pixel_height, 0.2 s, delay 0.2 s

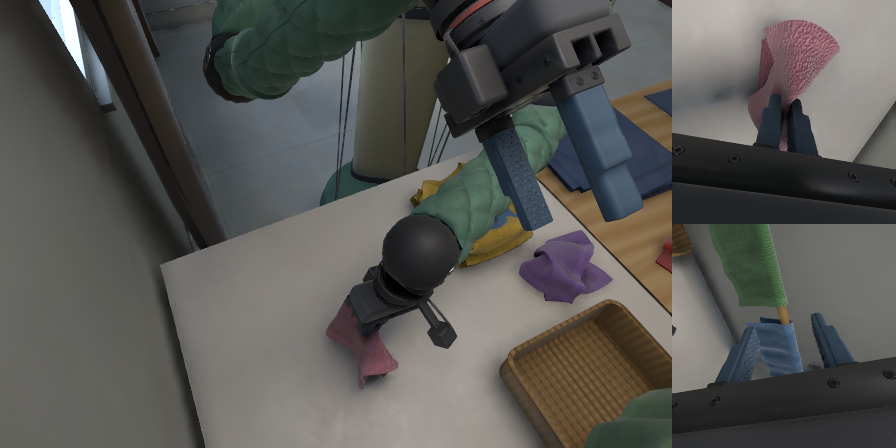R 156 199 151, 39 50 -77, 21 -87 -46, 56. L 66 598 208, -20 98 -9, -89 -22 -41, 9. Base. Camera 716, 2 83 56, 100 -2 0

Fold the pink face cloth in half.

R569203517 L386323099493500516499 B500500500
